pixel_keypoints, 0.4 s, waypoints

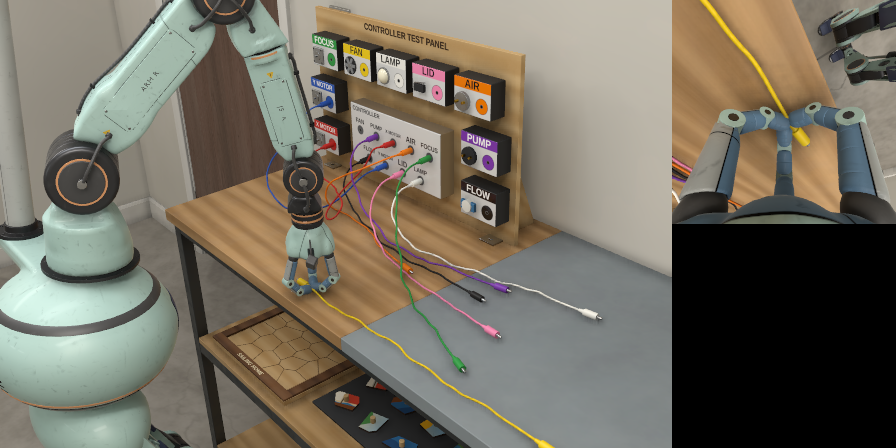R -42 130 1577, 7 89 45, -90 -14 41, 0, tips 0 -1 131, 10 8 131, -8 5 130. Base. Camera 828, -7 -89 -45

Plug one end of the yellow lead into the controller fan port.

R473507496482590497473587497t500512491i484489487m514491488 B500500500
